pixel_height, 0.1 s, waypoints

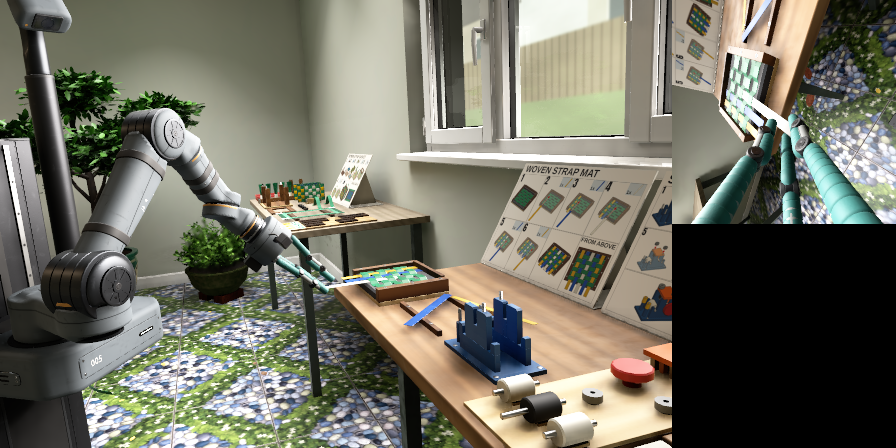R -56 341 1147, 69 70 18, -11 35 -93, 23. Base. Camera 384, -1 17 98, 100 8 0

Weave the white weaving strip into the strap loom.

R340280043501498500497 B500500500
